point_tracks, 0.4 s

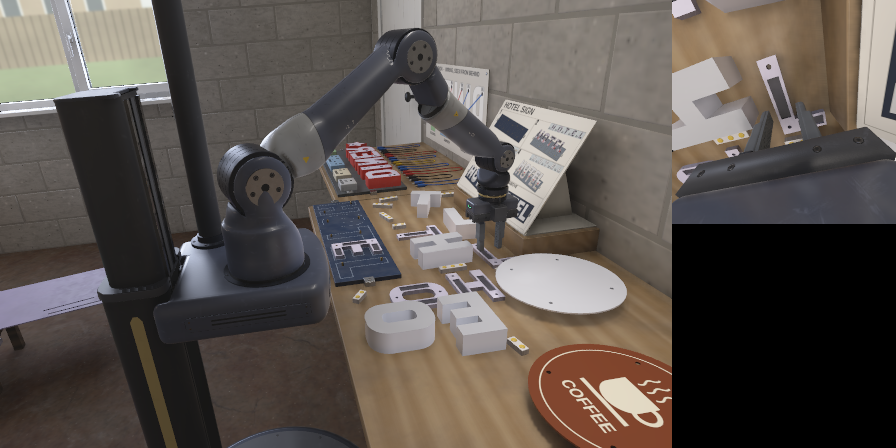R 380 50 1116, 7 92 38, 98 -13 13, 36. Base. Camera 540, -7 -92 -38
0: (491.1, 197.5, 1.071)
1: (477.7, 244.7, 1.113)
2: (498.8, 241.6, 1.120)
base: (0.000, 0.000, 0.000)

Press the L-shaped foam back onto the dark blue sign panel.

0: (489.6, 204.4, 1.079)
1: (476.3, 251.1, 1.120)
2: (497.2, 247.9, 1.128)
